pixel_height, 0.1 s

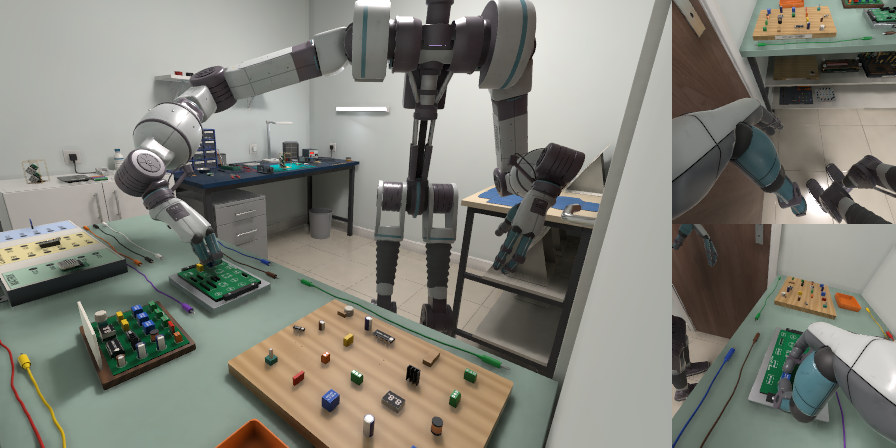R -291 338 737, 21 94 27, 70 5 -72, 5, tips 25 40 133, 27 74 135, 9 56 78. L 449 326 838, -22 88 42, 33 -34 88, 119, tips 21 14 152, 30 -130 154, 6 -130 154. Base. Camera 376, 1 31 95, 100 -2 0

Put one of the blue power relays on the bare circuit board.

R211261037500500500495t501511495i502490495m500500500 L500247050t500500500i500500500m500500500 B500500500
